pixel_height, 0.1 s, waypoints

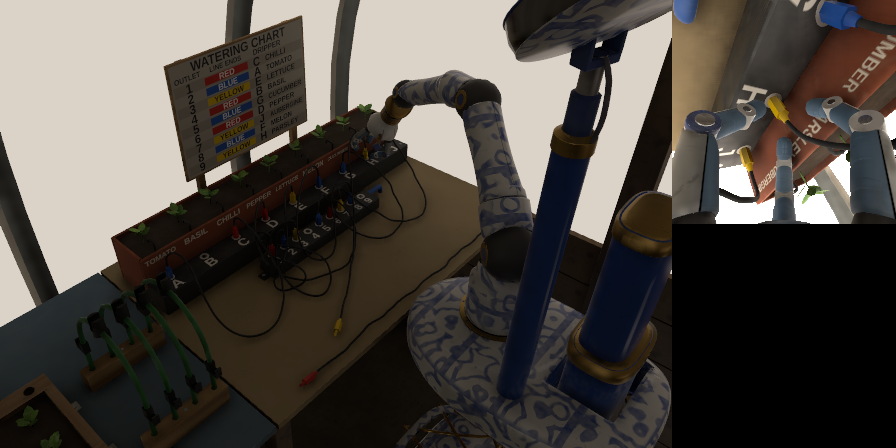R 79 936 1561, -38 85 36, -62 -53 58, 47, tips 0 -29 147, 29 17 146, -27 16 147. Base. Camera 1037, -1 62 79, 100 1 0

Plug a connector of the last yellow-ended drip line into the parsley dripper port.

R373146114500500501504t500499500i505504500m501499500 B500500500
